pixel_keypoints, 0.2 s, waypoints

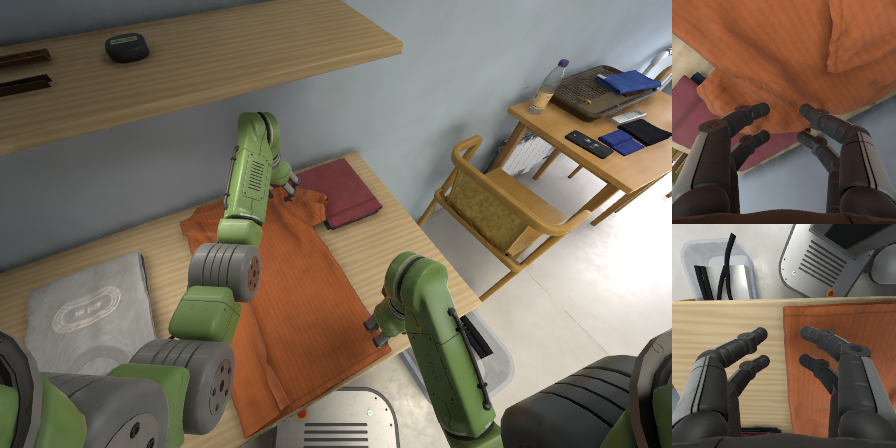R 121 232 631, 0 58 82, -89 37 -26, 36, tips 18 -26 147, 18 26 147, -18 26 147, -18 -26 146. L -165 -96 836, 1 40 92, -97 -22 10, 32, tips 18 24 147, 18 -24 146, -18 -25 146, -18 24 146. Base. Head 0 54. Camera 746, 0 -58 -81

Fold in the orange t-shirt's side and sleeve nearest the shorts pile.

R562628508561647505543662508t500500500i500500500m500499500r500500500 L445413505443446504463449507t500500500i500500500m500500500r500500500 B500500500
